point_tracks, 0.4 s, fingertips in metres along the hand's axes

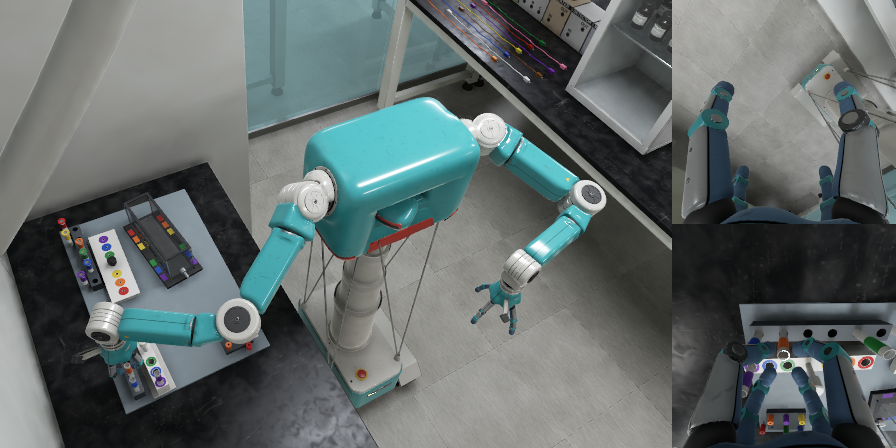R -524 344 1408, -9 61 79, 26 -75 61, 30, tips 0 -22 123, 22 0 123, 0 22 123, -21 0 123. L 437 236 1559, -9 61 79, -86 34 -37, 126, tips 0 73 123, 73 0 123, 0 -73 123, -73 0 123. Base. Camera 1483, 9 -61 -79
0: (113.9, 340.0, 1.313)
1: (119.6, 370.4, 1.393)
2: (129.3, 352.4, 1.423)
3 thumb: (0.000, -0.022, 0.123)
4 index: (0.022, 0.000, 0.123)
5 middle: (0.000, 0.022, 0.123)
6 ring: (-0.021, 0.000, 0.123)
10: (508.3, 286.1, 1.464)
11: (473.2, 319.6, 1.532)
12: (513.5, 298.4, 1.586)
13 thumb: (0.000, 0.073, 0.123)
14 index: (0.073, 0.000, 0.123)
15 middle: (0.000, -0.073, 0.123)
16 ring: (-0.073, 0.000, 0.123)
base: (0.000, 0.000, 0.000)

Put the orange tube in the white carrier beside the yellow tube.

0: (116.0, 344.1, 1.330)
1: (122.8, 371.3, 1.414)
2: (129.6, 358.7, 1.435)
3 thumb: (0.000, -0.013, 0.123)
4 index: (0.015, 0.000, 0.123)
5 middle: (0.000, 0.014, 0.123)
6 ring: (-0.014, 0.000, 0.123)
10: (508.2, 286.1, 1.464)
11: (473.1, 319.6, 1.532)
12: (513.5, 298.4, 1.586)
